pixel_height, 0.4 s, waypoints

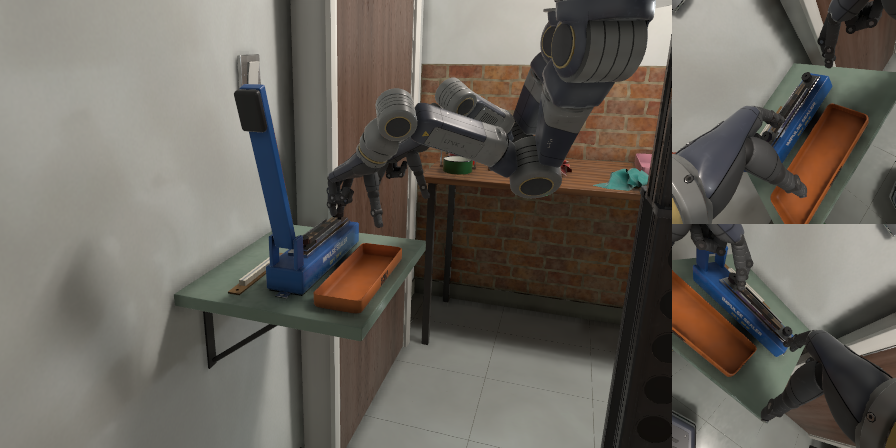R 138 338 1243, 0 100 0, -98 0 19, 96, tips 15 -12 123, 23 106 124, 6 106 125, -10 40 66, -21 39 60. L 38 337 1074, 0 100 0, 66 0 -75, 96, tips 15 12 123, 23 -106 124, 6 -106 125, -10 -40 67, -21 -39 59. Base. Camera 477, 0 31 95, 100 1 0

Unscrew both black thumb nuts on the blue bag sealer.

R398191139500500500500t500500500i499500500m499500500r500500500l500500500 L356214140500500500500t500500500i499500500m500500500r500500500l500500500 B576449566
